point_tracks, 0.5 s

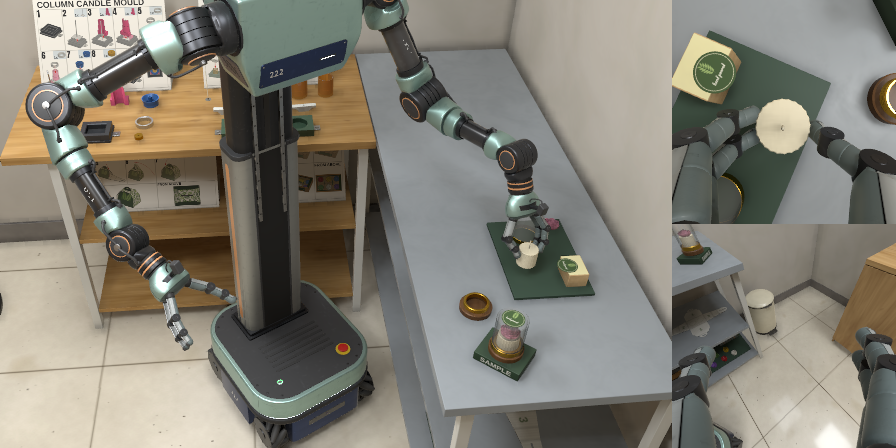R -269 200 1580, 73 69 -2, -52 53 -66, 126, tips 0 -75 146, 12 74 147, -12 74 147. L 464 61 1824, 18 93 31, -90 28 -34, 41, tips 0 29 145, 12 -29 146, -12 -28 146. Base. Camera 2140, 1 -76 -65
0: (165.9, 278.9, 1.582)
1: (228.5, 297.4, 1.629)
2: (184.3, 340.4, 1.532)
3: (0.000, -0.075, 0.146)
4: (0.012, 0.074, 0.147)
5: (-0.012, 0.074, 0.147)
10: (521.2, 201.4, 1.787)
11: (515.9, 251.7, 1.814)
12: (536.3, 244.4, 1.834)
13: (0.000, 0.029, 0.145)
14: (0.012, -0.029, 0.146)
15: (-0.012, -0.028, 0.146)
base: (0.000, 0.000, 0.000)

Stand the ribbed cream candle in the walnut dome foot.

0: (165.8, 278.8, 1.583)
1: (228.5, 297.3, 1.629)
2: (184.2, 340.3, 1.532)
10: (491.4, 218.0, 1.728)
11: (484.2, 268.7, 1.757)
12: (502.3, 265.4, 1.767)
13: (0.000, 0.019, 0.142)
14: (0.012, -0.019, 0.144)
15: (-0.012, -0.021, 0.144)
